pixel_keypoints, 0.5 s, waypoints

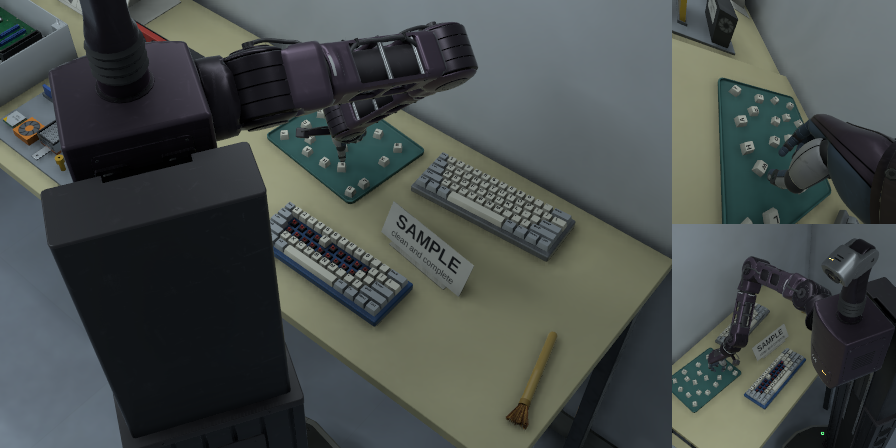R 13 -143 1693, 2 65 76, 6 -76 64, 11, tips 13 23 104, 13 56 105, 6 36 62, -8 33 55, -18 33 50. Base. Camera 1260, -2 -64 -76

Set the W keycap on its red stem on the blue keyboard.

R504343519504416519505403517t500500500i500500500m500500499r500500500l500500500 B500500500
